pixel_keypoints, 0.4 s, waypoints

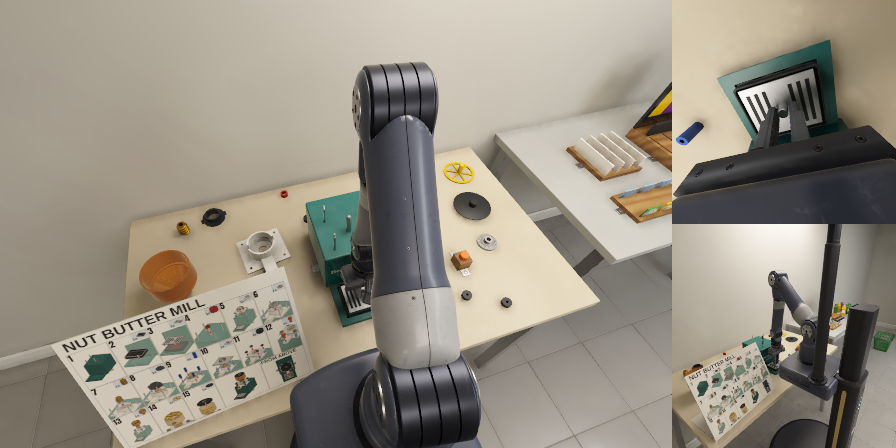R 70 177 876, 0 60 80, -96 23 -18, 17. Base. Head -17 53. Camera 850, 0 -61 -80

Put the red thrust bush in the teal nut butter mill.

R525541422529576431515582431 B500500500
